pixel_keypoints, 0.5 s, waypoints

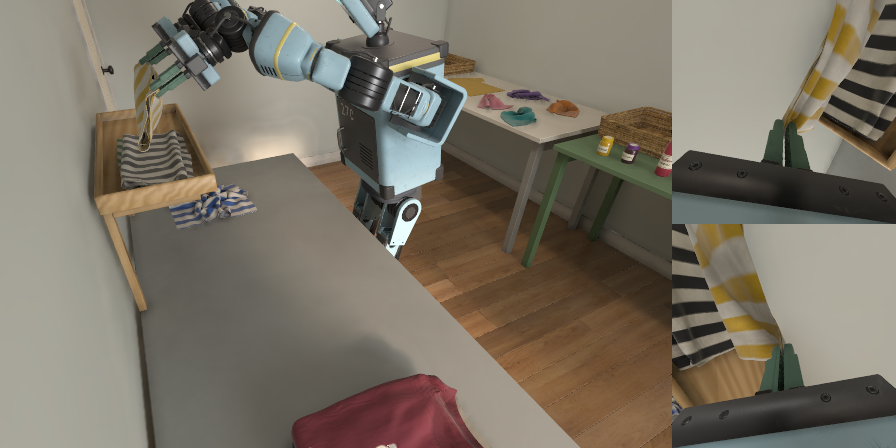R -512 -434 1076, -78 62 -4, -44 -59 -68, 3. L -382 -292 859, -78 62 -4, 44 60 67, 5. Base. Camera 1611, 0 -83 -56

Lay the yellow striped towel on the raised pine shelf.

R313254495277292485273284490 L328289494284343488273324483 B500500500
